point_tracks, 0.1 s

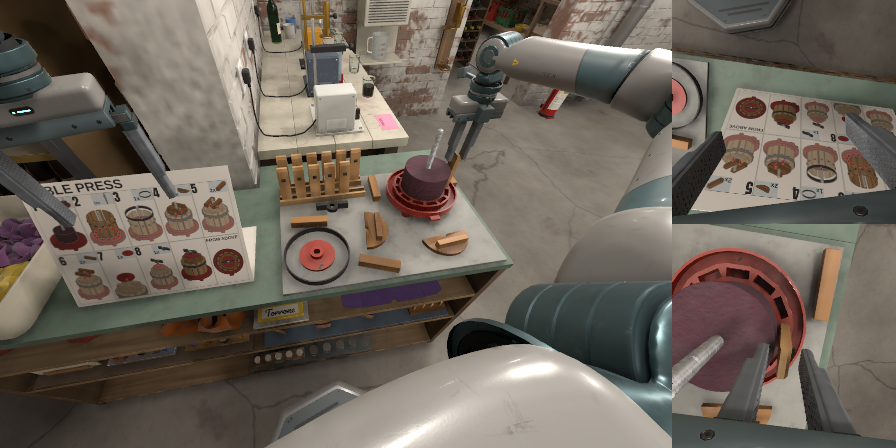R 354 -203 744, 0 64 77, 99 -13 11, 33. L -334 -34 389, 0 65 76, -90 33 -28, 128. Base. Camera 610, 0 -64 -76
0: (471.9, 114.5, 0.652)
1: (446.7, 155.0, 0.741)
2: (463.4, 153.2, 0.747)
10: (52.1, 128.1, 0.297)
11: (60.7, 216.4, 0.368)
12: (170.6, 186.7, 0.410)
base: (0.000, 0.000, 0.000)

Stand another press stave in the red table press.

0: (474.7, 95.9, 0.624)
1: (448.0, 140.1, 0.713)
2: (465.7, 138.8, 0.718)
10: (51.8, 128.1, 0.297)
11: (60.5, 216.5, 0.368)
12: (170.5, 186.7, 0.410)
